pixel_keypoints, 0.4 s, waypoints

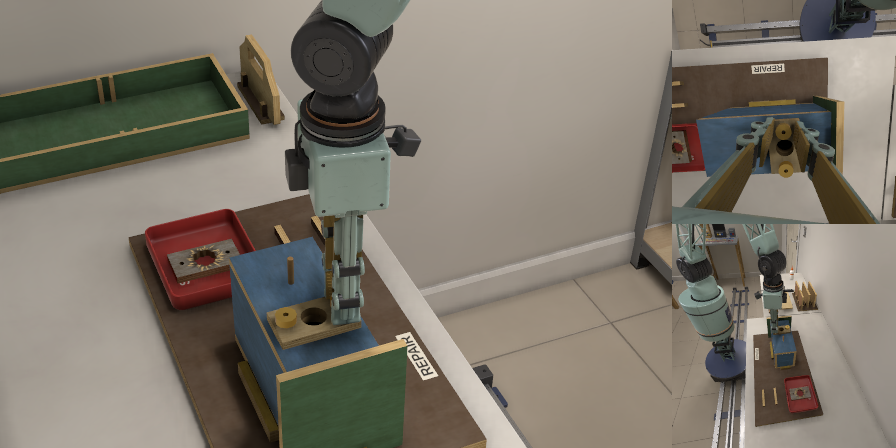R 7 82 1331, 0 78 62, 18 61 -77, 35. Camera 1094, 0 -78 -62

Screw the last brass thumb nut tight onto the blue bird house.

R505483500488587494522618505
